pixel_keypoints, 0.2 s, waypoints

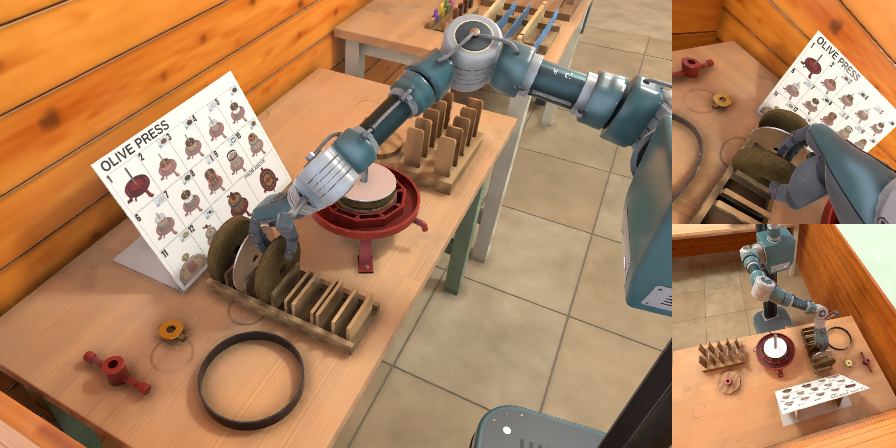R -110 45 1008, 0 74 67, -88 -32 36, 36, tips 15 21 125, 24 72 125, 7 72 125, -10 40 66, -22 39 60. Base. Camera 838, 1 -75 -67

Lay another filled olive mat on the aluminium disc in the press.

R435460500450541502429528498t500507500i500495500m500495500r500500500l500499499 B500500500
